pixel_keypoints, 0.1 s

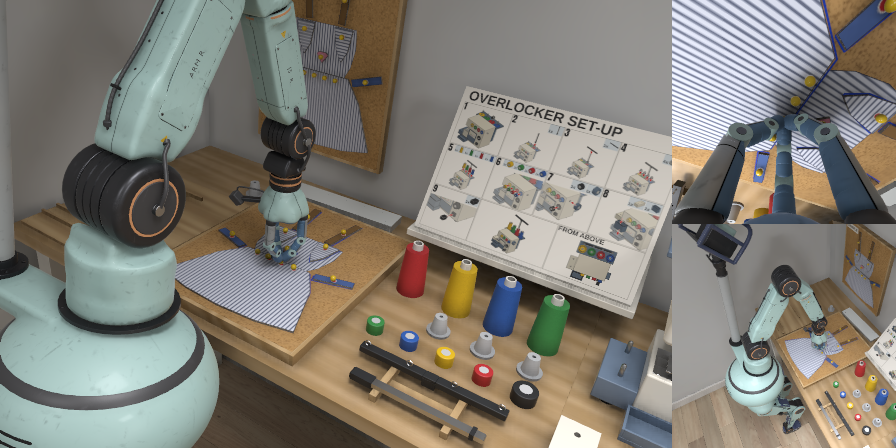R -109 59 1181, -10 87 49, 52 -37 77, 0, tips 0 -7 147, 7 4 147, -6 4 148. Base. Camera 668, 9 -87 -49

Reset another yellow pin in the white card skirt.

R448467503t500505497i493496497m508495496 B500500500
